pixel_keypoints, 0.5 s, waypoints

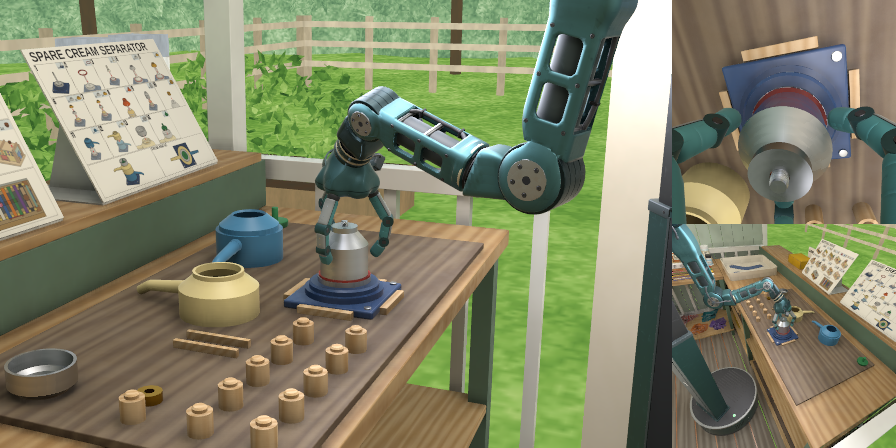R 12 34 1382, -5 94 35, 47 33 -82, 83, tips 0 -50 152, 44 25 152, -43 25 153. Base. Camera 491, 0 -97 -26

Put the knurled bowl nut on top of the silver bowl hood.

R511402495490493497523528493t500497500i502501500m497501500
